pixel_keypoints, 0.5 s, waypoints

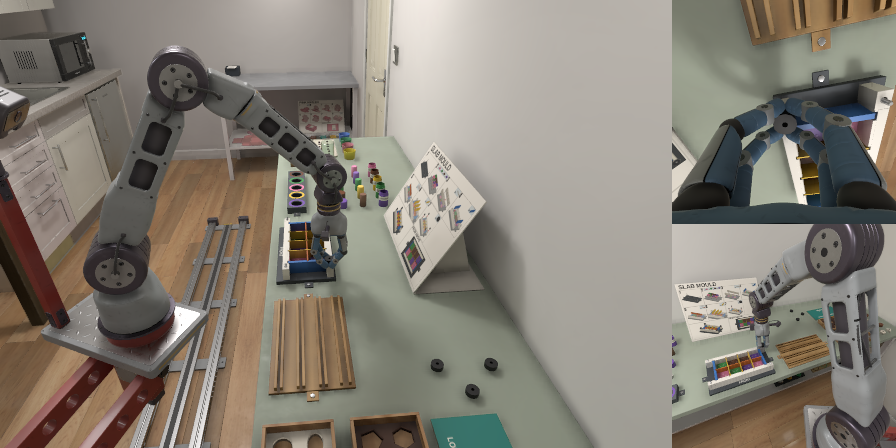R -16 96 1119, 1 86 50, -100 -3 7, 0, tips 18 -6 147, 18 9 147, -18 9 146, -18 -8 147. Base. Camera 708, -1 -86 -50

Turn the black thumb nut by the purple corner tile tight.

R492494499496554496490549503t500508497i500488495m500488495r500513494
